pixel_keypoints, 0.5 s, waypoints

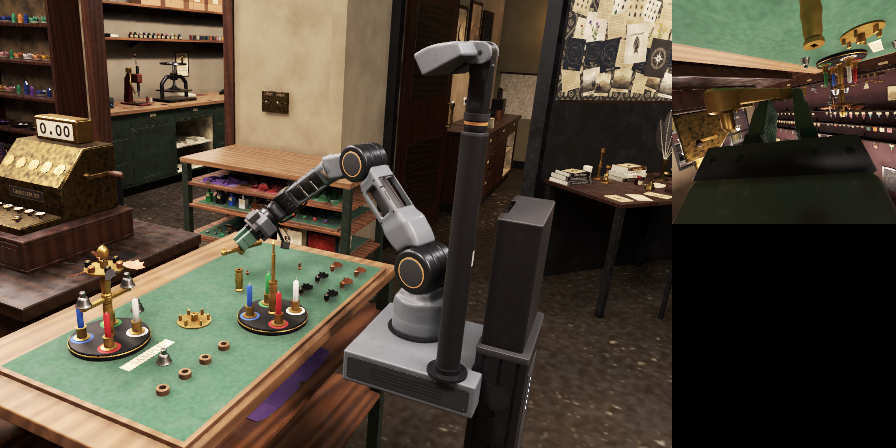R -282 54 1695, -73 66 -16, 45 30 -84, 23. Base. Camera 731, 4 -95 -30

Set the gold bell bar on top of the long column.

R453455409422499391426502403 B500500500
